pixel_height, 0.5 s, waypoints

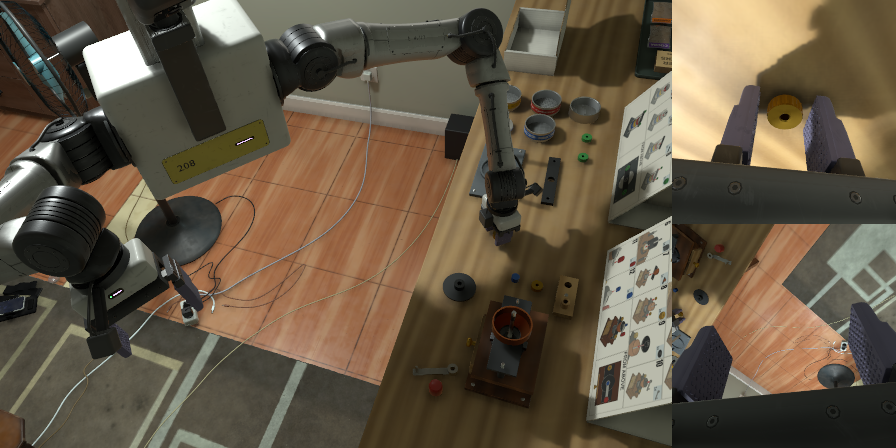R -311 614 361, 25 96 -9, -87 18 -45, 94. L 234 1182 867, 0 100 0, 30 0 -95, 38. Camera 1202, -11 78 62, 99 14 0

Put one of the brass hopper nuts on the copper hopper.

R156317587 L497232016500500499462
